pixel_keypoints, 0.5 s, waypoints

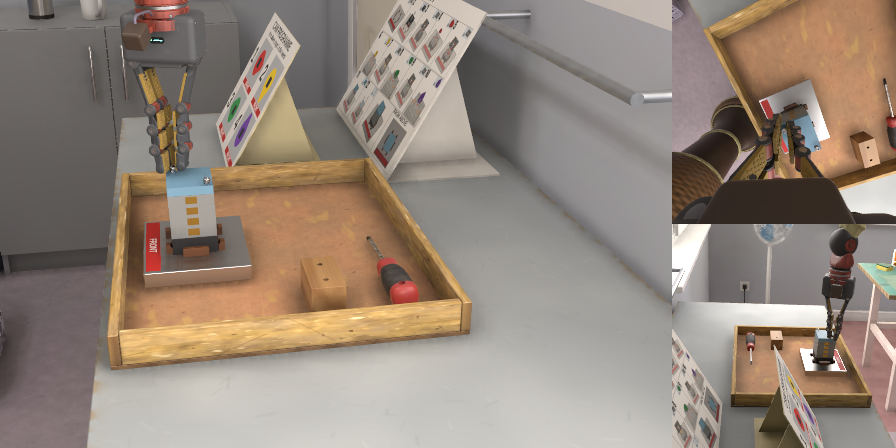R -206 -88 1106, 0 92 40, 99 6 -15, 7. Base. Camera 494, 0 -92 -40

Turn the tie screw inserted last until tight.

R334257495341393502341401489 B500500500
